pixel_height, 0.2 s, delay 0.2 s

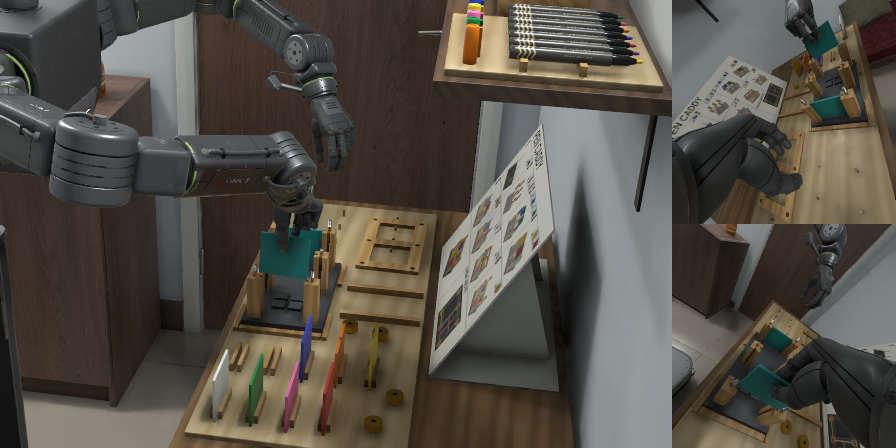R -48 711 1376, -7 100 3, 27 -1 96, 0, tips 12 31 104, 20 42 106, 5 44 104, -8 35 47, -18 34 43. L 11 707 1692, 0 100 0, -52 0 85, 32, tips 13 -17 104, 20 -61 105, 5 -62 106, -9 -34 55, -18 -32 50. Base. Camera 868, 2 44 90, 100 -4 0

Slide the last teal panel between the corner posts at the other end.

R287245151501500499499t501509497i500499499m500496498r500500500l501500501 Lt500500500i500501500m500500500r500500499l500500500 B500500500
